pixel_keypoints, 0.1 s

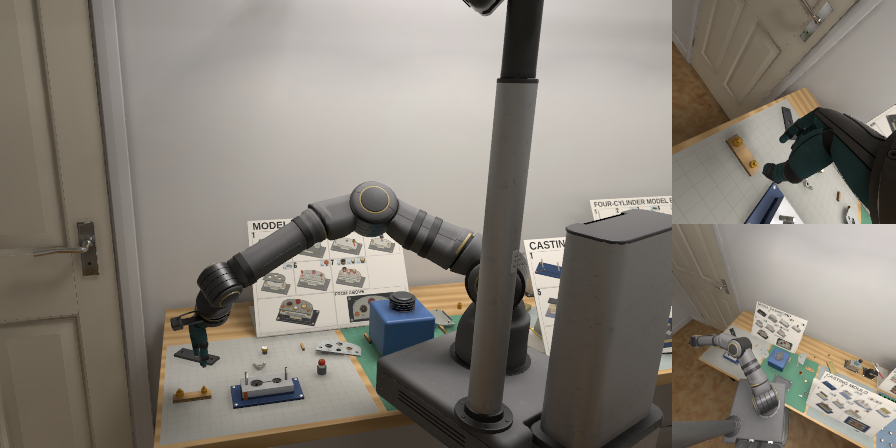R -272 264 1086, -4 97 26, -48 -24 84, 23, tips 13 15 104, 13 63 105, 6 37 62. Base. Camera 1472, 1 -96 -27

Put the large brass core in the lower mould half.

R341631500348719505341707498t500499500i500499500m500500500 B500500500
